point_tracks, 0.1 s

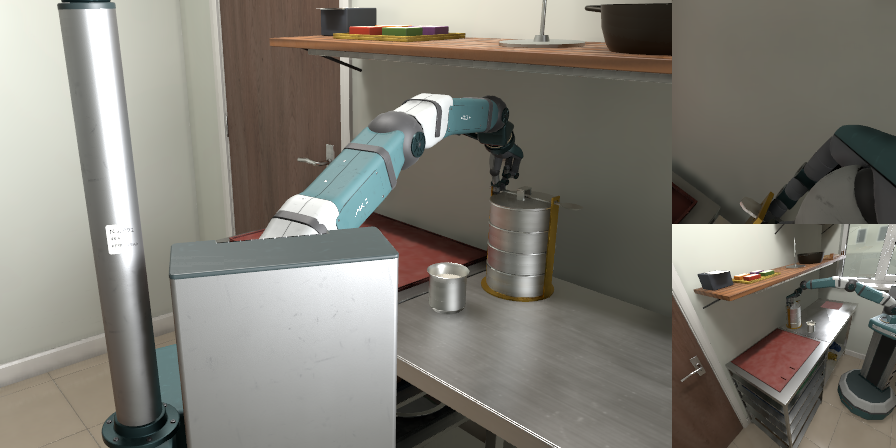R 381 -86 1516, -4 86 51, 77 -30 56, 1, tips 15 35 125, 16 57 126, 6 44 66. Base. Camera 636, -2 -95 -32
0: (508.9, 137.8, 1.455)
1: (496.9, 187.0, 1.510)
2: (502.5, 184.6, 1.521)
3: (0.015, 0.035, 0.125)
4: (0.016, 0.057, 0.126)
5: (0.006, 0.044, 0.066)
base: (0.000, 0.000, 0.000)

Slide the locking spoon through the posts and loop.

0: (508.7, 137.8, 1.455)
1: (496.6, 187.1, 1.510)
2: (502.5, 184.6, 1.522)
3: (0.015, 0.033, 0.125)
4: (0.016, 0.059, 0.126)
5: (0.006, 0.045, 0.066)
